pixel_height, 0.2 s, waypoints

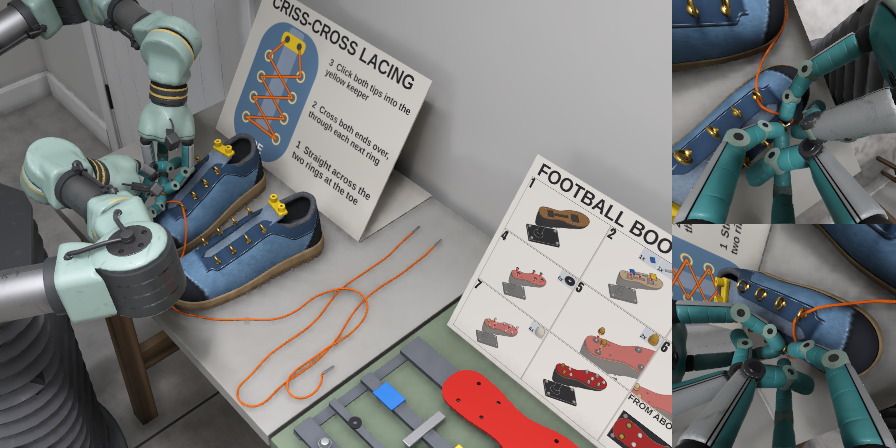R -297 911 1015, 42 69 59, -58 70 -41, 18, tips 0 24 114, 12 6 147, -12 7 147. L -289 909 1027, -15 94 -31, -69 -32 -65, 13, tips 0 -28 101, 5 -5 145, -4 -6 145. Base. Camera 1000, 0 70 72, 100 0 0

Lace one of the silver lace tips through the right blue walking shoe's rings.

R156191089500500500487t500500500i490495496m509495497 L162185091500500500510t500500500i481505487m519503487 B500500500
